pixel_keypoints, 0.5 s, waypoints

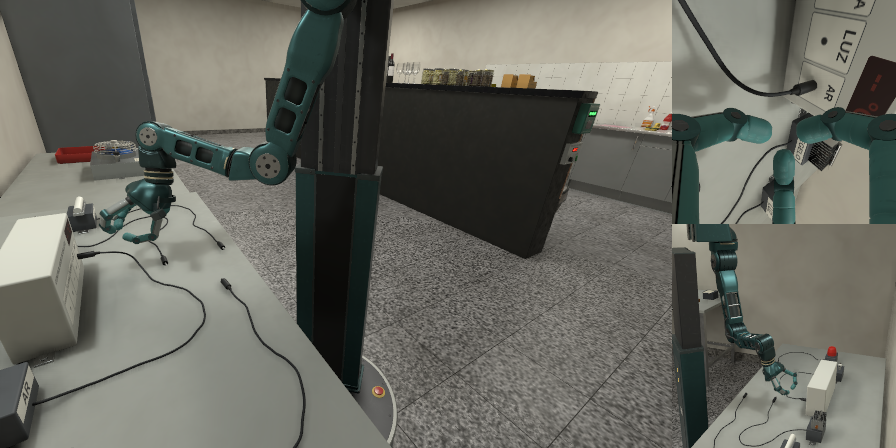R -505 23 728, -68 73 0, -70 -64 -32, 23, tips 0 -20 136, 18 10 136, -17 10 136. Base. Camera 421, 5 -91 -41

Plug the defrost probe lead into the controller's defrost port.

R320444576310516554289507535t500500500i500500500m500500500 B500500500
